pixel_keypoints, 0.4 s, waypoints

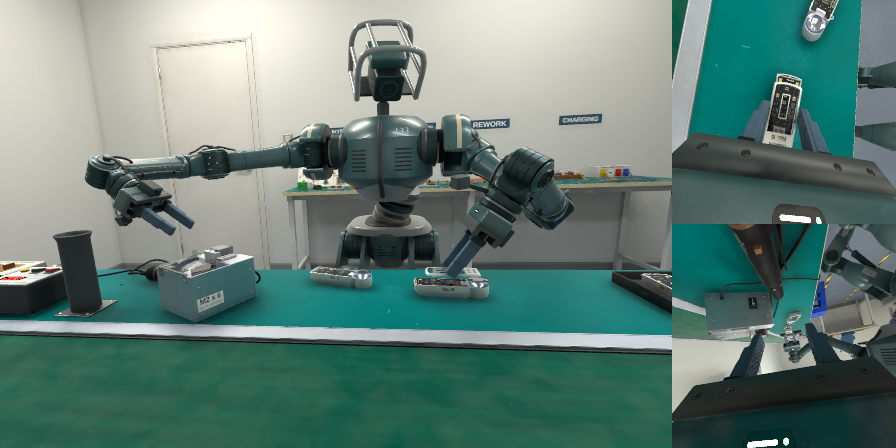R -345 3 750, 82 57 -4, 18 -19 96, 58. L 213 77 629, -52 81 27, 20 -19 96, 40. Base. Camera 1019, -4 -98 -19

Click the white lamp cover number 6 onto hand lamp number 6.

R300455500 L643492513600564507603578517
